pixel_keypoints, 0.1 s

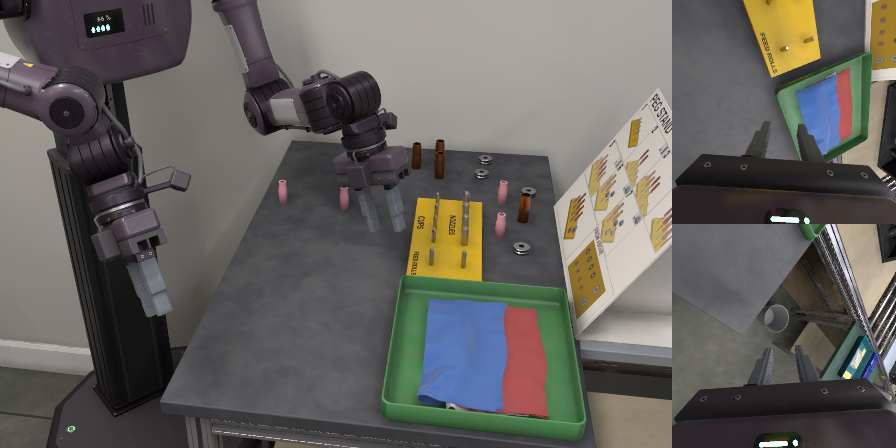R -232 106 1005, 33 94 7, 52 -12 -85, 31. L 80 -1 1237, 26 91 31, 79 -1 -61, 38. Base. Camera 1604, -1 -86 -51

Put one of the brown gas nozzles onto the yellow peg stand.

R289490500 L548383522579486527548486524
